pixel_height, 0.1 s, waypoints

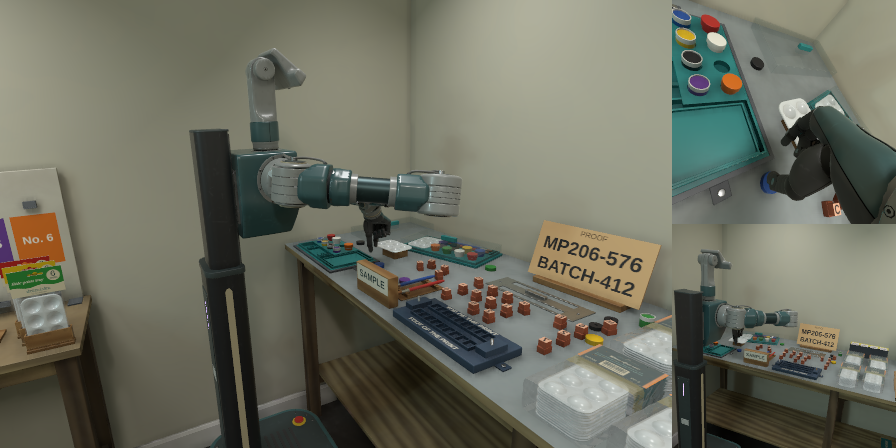R 107 422 1317, 0 100 0, 37 0 93, 24, tips 15 20 124, 15 74 126, 6 43 74, -10 40 66, -21 39 59. Base. Camera 488, -1 25 97, 100 4 0

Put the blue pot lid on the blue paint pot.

R378251053499504500501t500500500i500500500m500500500r500500500l501500500 B500500500
